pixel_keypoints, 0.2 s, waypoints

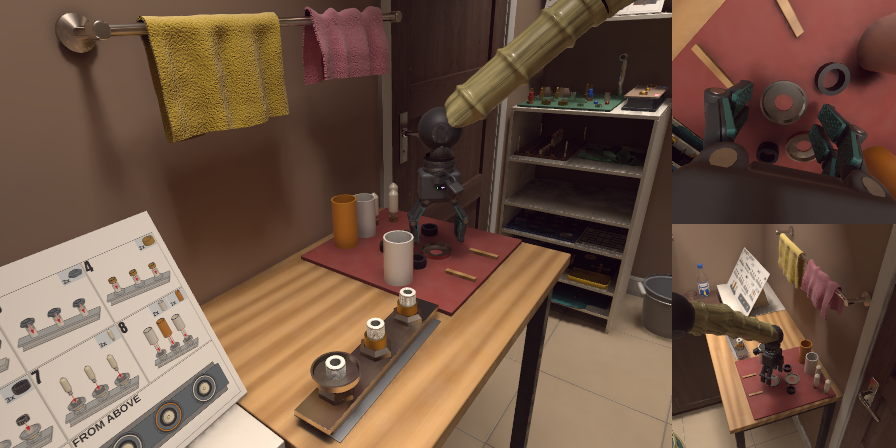R 223 22 964, 7 91 41, -100 4 7, 83. Camera 1315, -6 -91 -41

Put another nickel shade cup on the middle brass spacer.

R601438502623514502576517502
